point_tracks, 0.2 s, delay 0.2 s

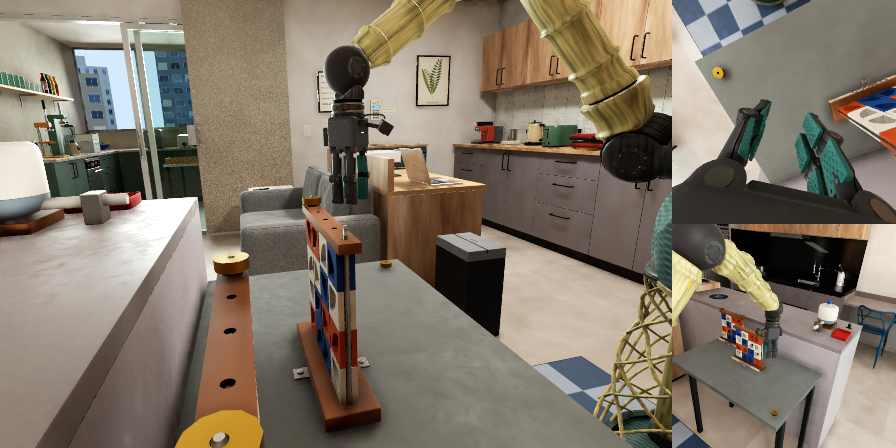R 30 -63 762, 4 97 24, -44 23 -87, 45. Base. Camera 350, -3 -97 -24
0: (347.6, 130.6, 0.734)
1: (355.9, 189.2, 0.790)
2: (342.9, 194.3, 0.734)
base: (0.000, 0.000, 0.000)

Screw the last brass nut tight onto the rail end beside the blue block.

0: (366.4, 165.3, 0.809)
1: (363.9, 216.4, 0.869)
2: (370.7, 223.0, 0.807)
